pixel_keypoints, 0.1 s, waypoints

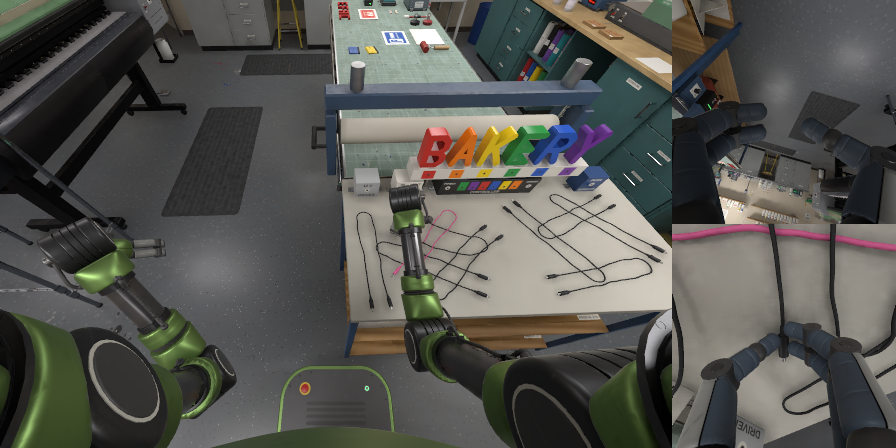R 218 16 879, 0 57 82, -54 69 -49, 5, tips 0 -12 145, 12 9 146, -12 10 147. L -482 73 663, 11 10 99, -98 20 9, 31, tips 0 25 130, 12 -24 131, -12 -24 131. Base. Head 0 55. Camera 750, 0 -57 -82

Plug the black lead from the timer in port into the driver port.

R570472496562503494561507500t500505498i500496498m500495498 L269541500305544501325536500t500500500i500500500m500500500 B500500500
